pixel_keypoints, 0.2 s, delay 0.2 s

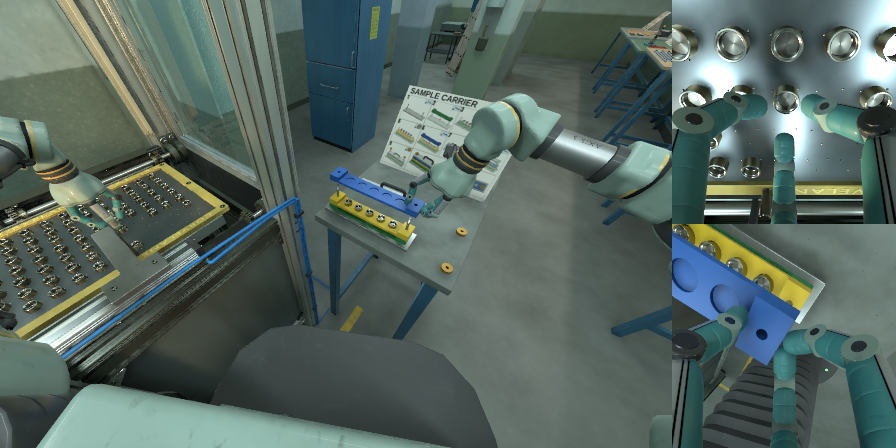R 220 -38 566, -26 54 80, 73 65 -21, 20, tips 0 -39 152, 7 4 140, -6 4 139. L -626 -8 626, 1 68 73, 11 -73 67, 32, tips 0 24 147, 20 -12 146, -21 -12 147. Base. Head 8 47. Camera 534, 0 -68 -73

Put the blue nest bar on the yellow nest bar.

R615432510580477505588487510t500516496i498495498m504489495 L240443500283485496271502505t500500499i500500500m500500500 B500500500 E499500
